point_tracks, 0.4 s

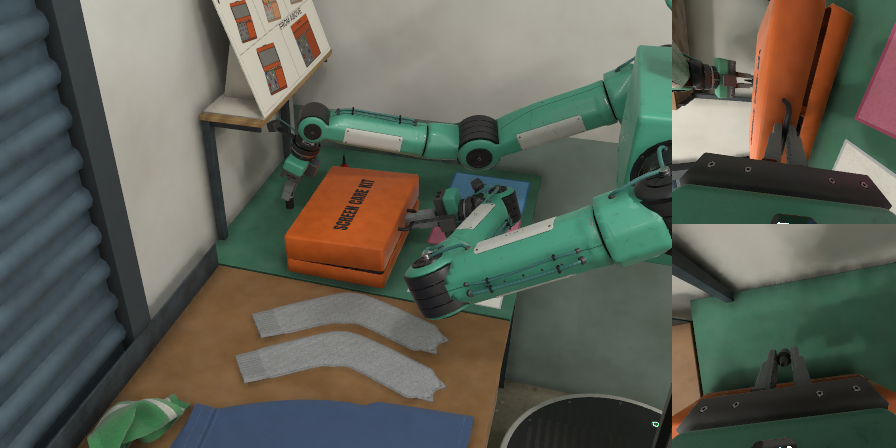R -114 -77 1762, -31 72 62, 31 -53 79, 19. L 173 -7 1658, -88 14 46, 35 83 42, 8. Base. Camera 999, -3 -83 -55
0: (301.9, 152.2, 1.688)
1: (284.8, 195.3, 1.746)
2: (290.6, 187.1, 1.777)
10: (461.6, 212.4, 1.602)
11: (413.0, 225.0, 1.664)
12: (409.2, 214.8, 1.652)
base: (0.000, 0.000, 0.000)

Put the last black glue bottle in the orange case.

0: (315.3, 129.7, 1.712)
1: (298.4, 172.5, 1.772)
2: (303.3, 165.7, 1.799)
10: (461.4, 212.6, 1.602)
11: (412.6, 224.8, 1.663)
12: (409.1, 215.4, 1.652)
